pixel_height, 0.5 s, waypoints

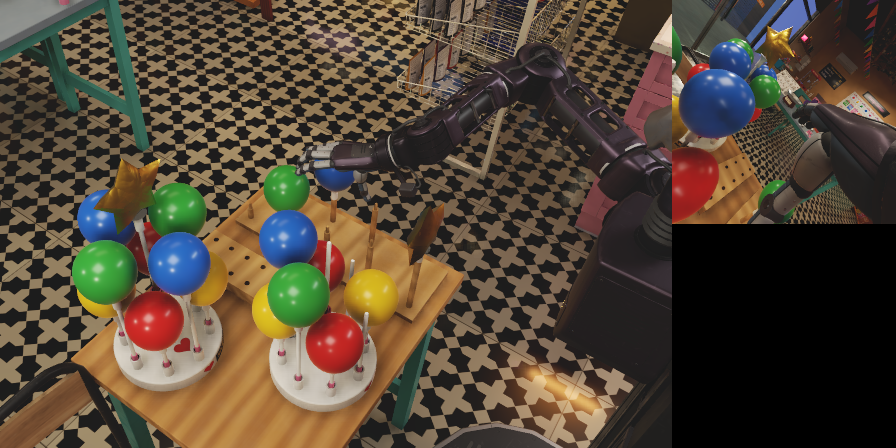R 28 829 847, -36 93 11, -92 -37 10, 81, tips 13 -28 93, 18 106 93, 3 107 94, -11 107 91, -25 103 73. Base. Camera 1204, 3 74 67, 100 -4 0

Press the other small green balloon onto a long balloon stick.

R300164312502510499500t500500500i500500500m500500500r500500500l500500500 B500500500
